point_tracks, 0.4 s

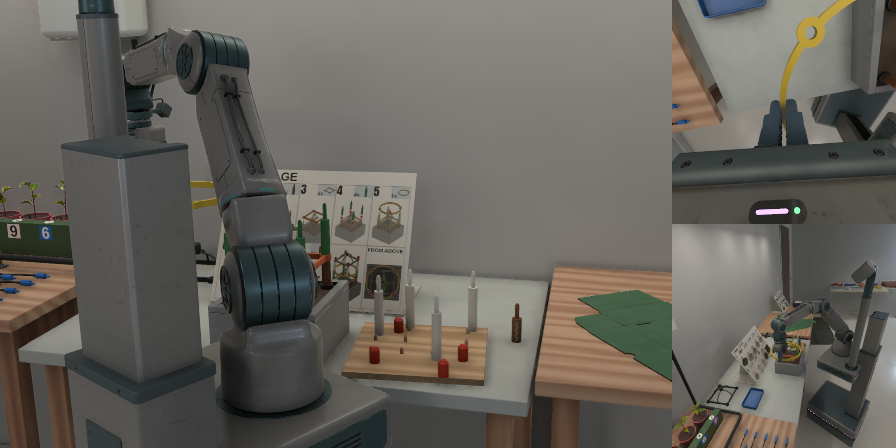R -387 -72 1660, 2 97 24, 91 8 -40, 4. Base. Camera 1367, -3 -97 -24
0: (134.1, 125.8, 1.630)
1: (133.7, 186.1, 1.665)
2: (143.9, 187.0, 1.655)
base: (0.000, 0.000, 0.000)

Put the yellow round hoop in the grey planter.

0: (186.3, 115.8, 1.590)
1: (185.9, 178.0, 1.623)
2: (195.2, 178.4, 1.616)
